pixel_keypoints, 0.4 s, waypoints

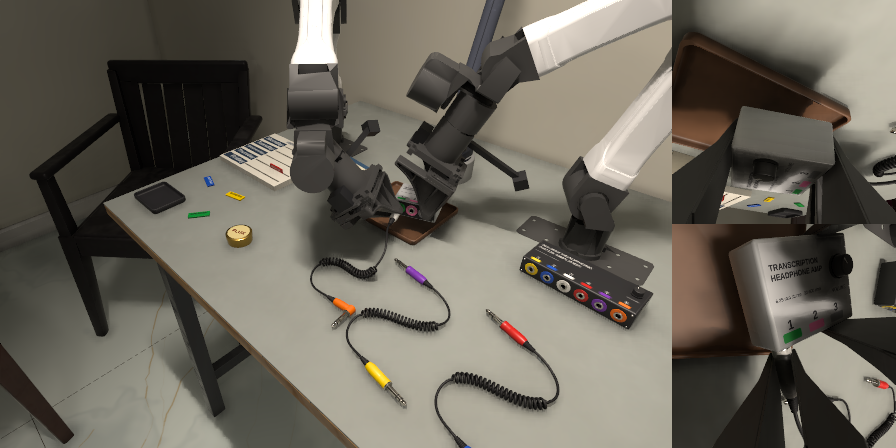R 98 -25 729, 67 66 34, 68 -37 -63, 12. L 165 -32 747, -40 65 64, -39 51 -77, 62. Camera 468, -2 -81 -59

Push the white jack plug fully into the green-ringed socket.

R510400499545486508571467489 L637392500591486507599456496
